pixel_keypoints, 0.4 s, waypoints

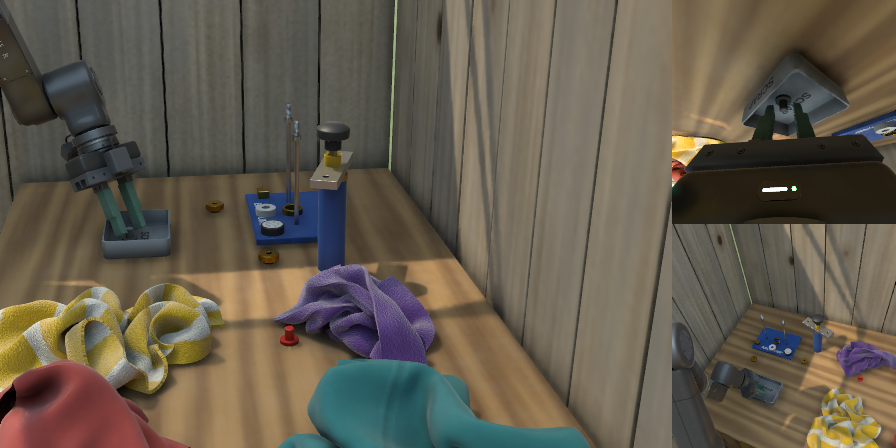R -321 1 1471, 35 93 5, 62 -28 74, 27. Base. Camera 575, 2 -93 -37

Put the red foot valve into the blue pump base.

R264363490282477491305466491 B500500500
